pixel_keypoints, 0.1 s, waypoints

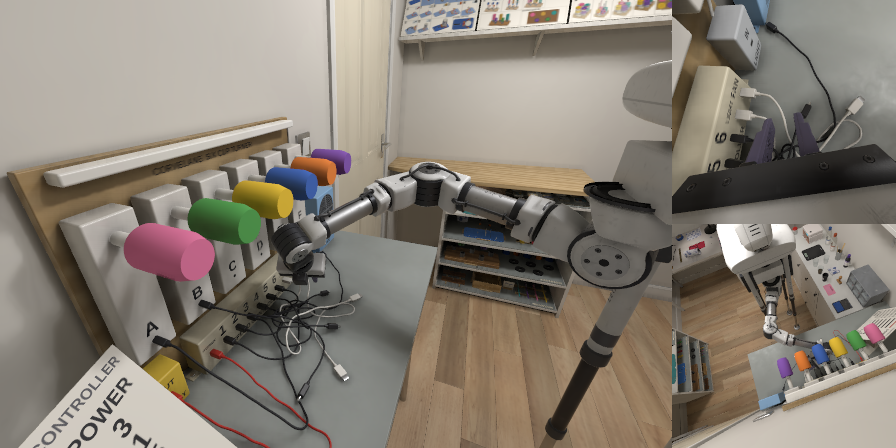R -75 143 808, 7 47 88, 100 3 -9, 28. Base. Camera 1391, -2 -90 -43

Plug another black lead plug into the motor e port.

R460552518466577514481582501 B500500500
